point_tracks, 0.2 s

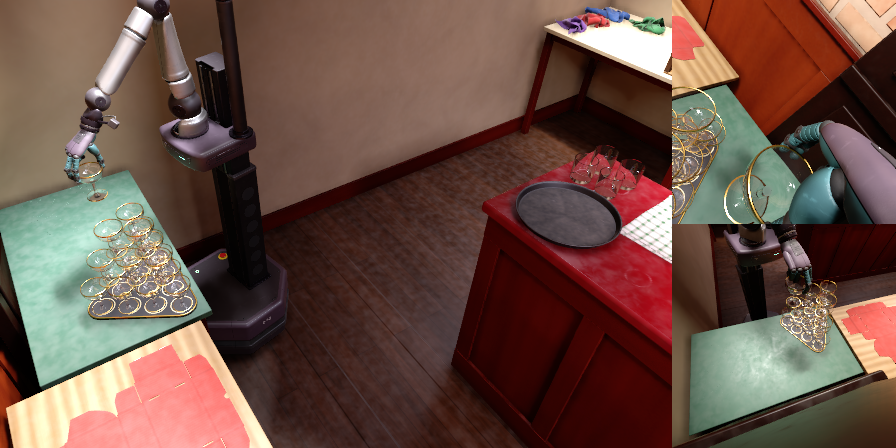R -809 -172 1764, -1 75 66, -59 53 -61, 81, tips 15 -1 125, 24 95 126, 6 95 125, -10 43 56, -22 42 51. Base. Camera 1483, 0 -75 -66
0: (76.8, 139.3, 1.685)
1: (101.3, 163.4, 1.795)
2: (74.6, 177.9, 1.734)
3: (0.015, -0.001, 0.125)
4: (0.024, 0.095, 0.126)
5: (0.006, 0.095, 0.125)
6: (-0.010, 0.043, 0.056)
7: (-0.022, 0.042, 0.051)
base: (0.000, 0.000, 0.000)

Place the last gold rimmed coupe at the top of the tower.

0: (85.1, 143.4, 1.633)
1: (107.3, 168.6, 1.740)
2: (85.4, 182.3, 1.685)
3: (0.015, 0.010, 0.126)
4: (0.024, 0.088, 0.127)
5: (0.006, 0.091, 0.125)
6: (-0.010, 0.042, 0.056)
7: (-0.021, 0.042, 0.051)
